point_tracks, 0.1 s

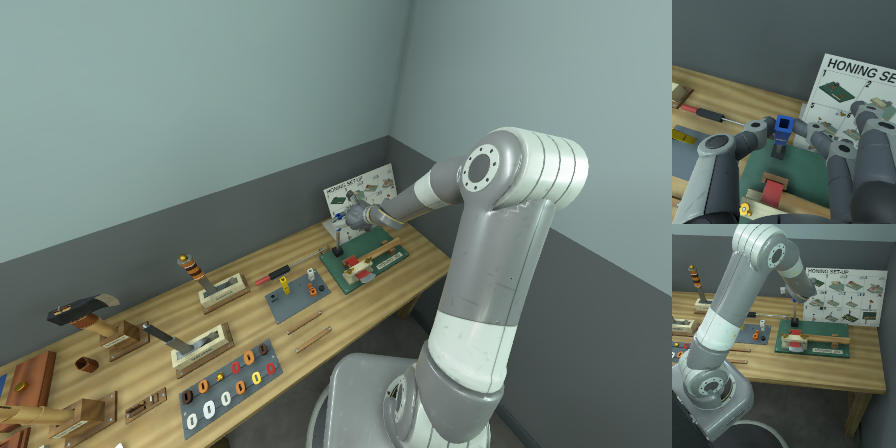R 15 -28 906, -56 1 83, 69 -55 47, 17, tips 0 -21 174, 30 96 176, 0 19 177, -30 94 176. Base. Camera 917, 0 -68 -73
0: (357.9, 214.9, 0.807)
1: (335.6, 218.6, 0.898)
2: (341.7, 213.8, 0.915)
3: (0.000, -0.021, 0.174)
4: (0.030, 0.096, 0.176)
5: (0.000, 0.019, 0.177)
6: (-0.030, 0.094, 0.176)
base: (0.000, 0.000, 0.000)

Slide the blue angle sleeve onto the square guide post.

0: (356.6, 216.0, 0.808)
1: (336.4, 218.2, 0.904)
2: (340.3, 215.3, 0.914)
3: (0.000, -0.007, 0.169)
5: (0.000, -0.006, 0.166)
